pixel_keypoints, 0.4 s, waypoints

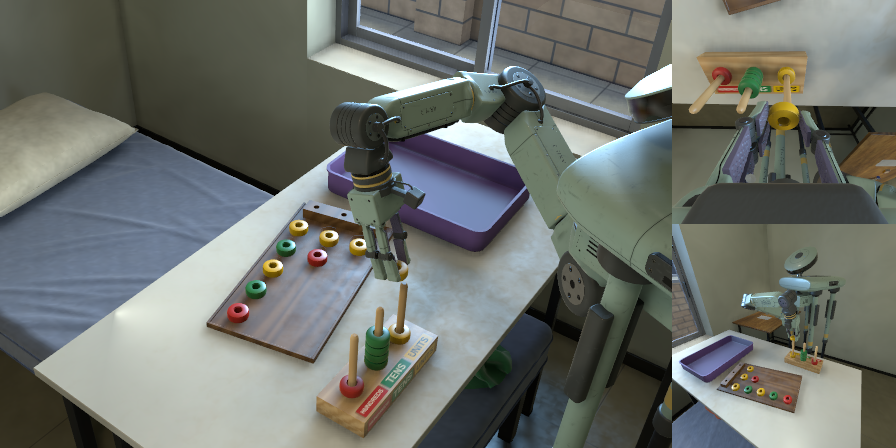R 97 63 1325, 25 87 43, 58 -49 65, 39. Base. Camera 1065, 2 -79 -61

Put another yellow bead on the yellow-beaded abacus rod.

R549467502562566511568557492 B500500500
